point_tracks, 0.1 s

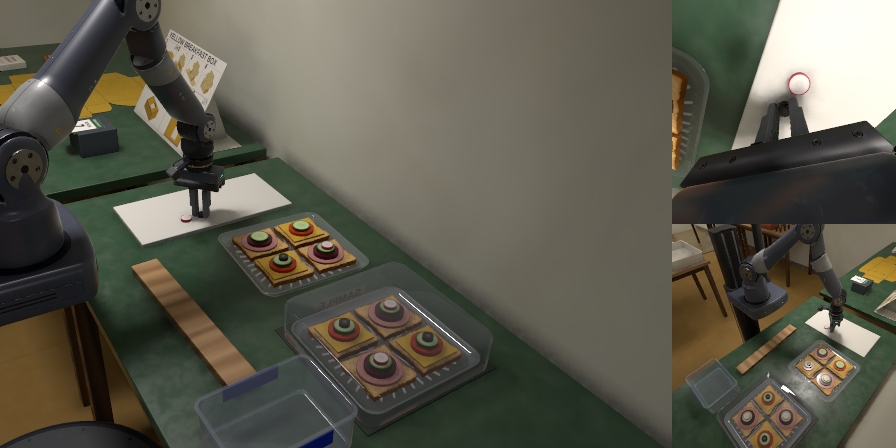R -330 -31 1521, -7 86 51, -97 -17 16, 17. Base. Camera 1599, 6 -86 -51
0: (197.7, 166.0, 1.460)
1: (207.0, 211.7, 1.518)
2: (192.8, 209.3, 1.523)
base: (0.000, 0.000, 0.000)

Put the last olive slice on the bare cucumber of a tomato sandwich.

0: (197.6, 160.2, 1.452)
1: (206.6, 206.3, 1.510)
2: (193.0, 204.0, 1.516)
